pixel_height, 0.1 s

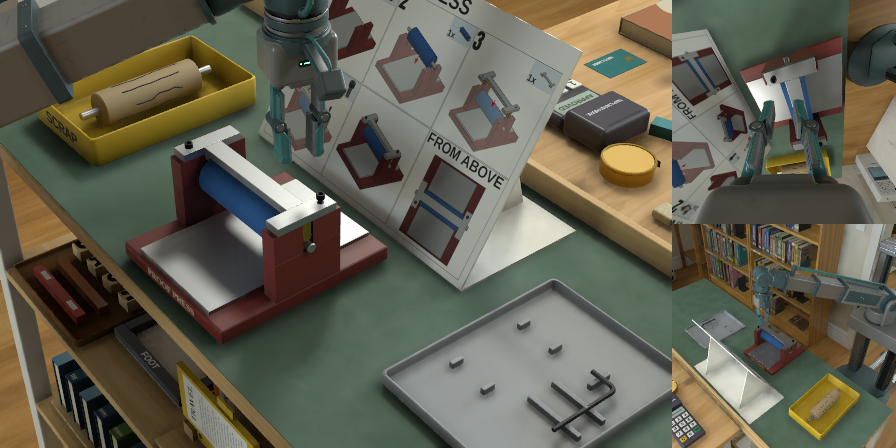R -37 640 991, 0 100 0, -91 0 -41, 24. Base. Camera 832, 0 60 80, 100 0 0

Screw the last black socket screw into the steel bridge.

R311155182500442500500 B500500500
